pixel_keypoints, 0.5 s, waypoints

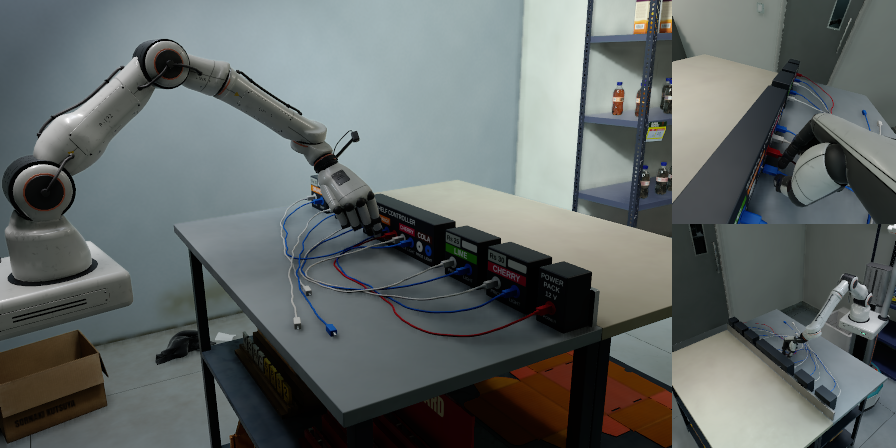R 94 17 1520, 37 82 43, 37 29 -88, 0, tips 18 53 175, 23 85 178, 10 64 90, -14 61 79, -31 60 72. Base. Camera 492, -4 -96 -28

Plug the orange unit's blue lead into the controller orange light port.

R518454501532511503537516499t503495501i499500501m499499513r500496508l501496509 B500500500
